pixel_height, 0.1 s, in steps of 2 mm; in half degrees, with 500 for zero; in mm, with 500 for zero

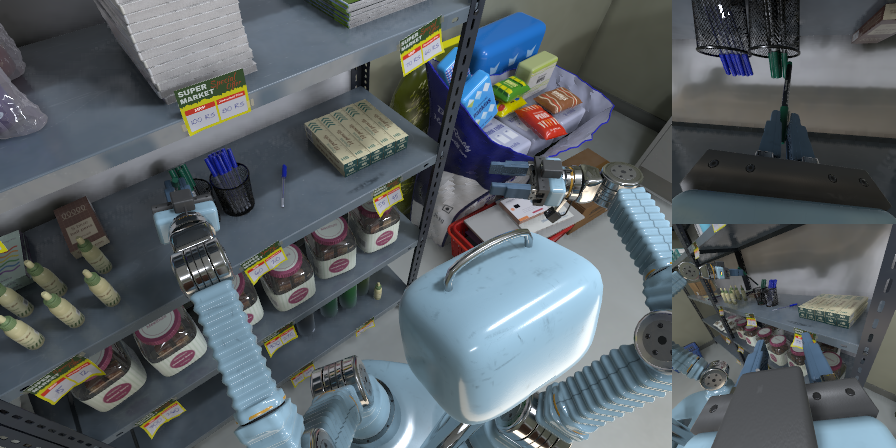R 318 608 601, -98 8 20, 20 -3 98, 50. L -305 525 509, -45 17 88, -89 -16 -43, 13. Camera 1620, -2 78 62, 100 3 0

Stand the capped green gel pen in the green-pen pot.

R495177506 L176188547500500500487
